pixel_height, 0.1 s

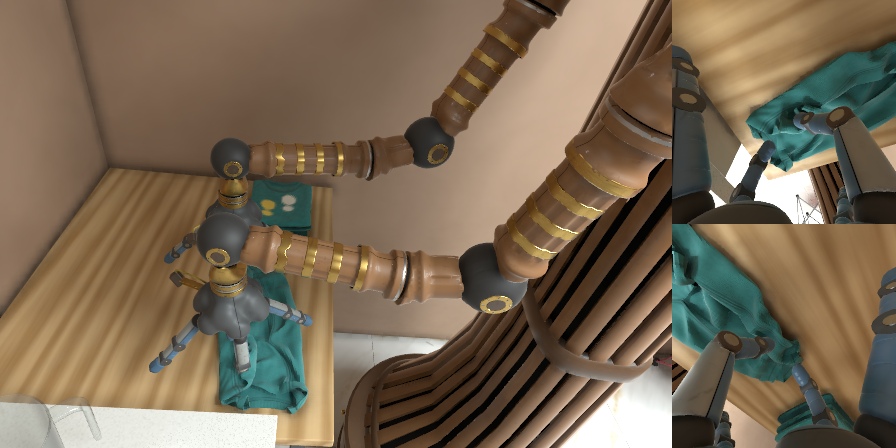R -151 744 732, 0 100 -1, -16 1 99, 44, tips 0 -32 179, 146 0 157, 0 32 179, -146 0 157. L -109 735 496, 3 100 1, -40 0 92, 45, tips 0 33 179, 143 0 160, 0 -32 179, -146 0 158. Camera 827, 7 63 77, 99 -12 0

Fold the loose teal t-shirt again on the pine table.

R232258089500500500501t500500500i500500500m500500500r500500500 L230344097499507503501t500500500i504500496m500500500
